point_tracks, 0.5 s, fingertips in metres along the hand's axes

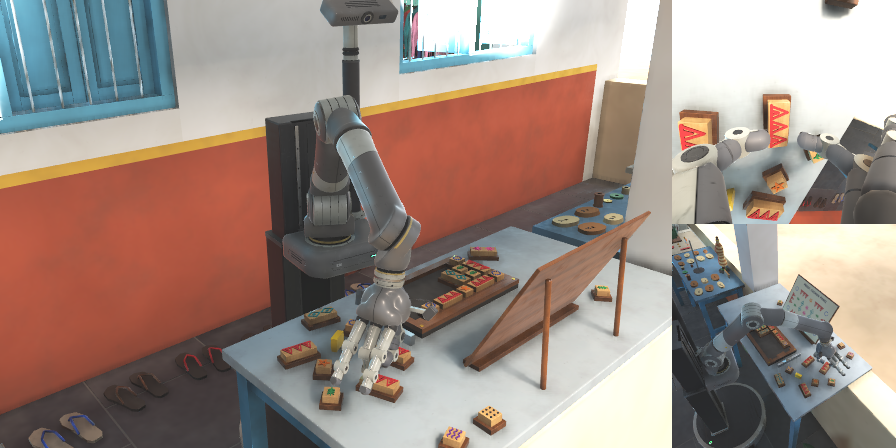R 86 289 1232, -9 98 17, -49 10 -87, 32, tips 0 -29 158, 30 125 157, 0 27 160, -30 125 157. Base. Camera 1652, -2 -93 -36
0: (384.5, 310.2, 1.212)
1: (383.6, 364.0, 1.254)
2: (372.4, 371.9, 1.209)
3 thumb: (0.000, -0.029, 0.158)
4 index: (0.030, 0.125, 0.157)
5 middle: (0.000, 0.027, 0.160)
6 ring: (-0.030, 0.125, 0.157)
base: (0.000, 0.000, 0.000)

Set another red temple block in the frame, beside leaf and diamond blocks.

0: (384.7, 320.4, 1.221)
1: (383.9, 373.5, 1.263)
2: (372.7, 381.8, 1.217)
4 index: (0.030, 0.126, 0.156)
6 ring: (-0.030, 0.124, 0.158)
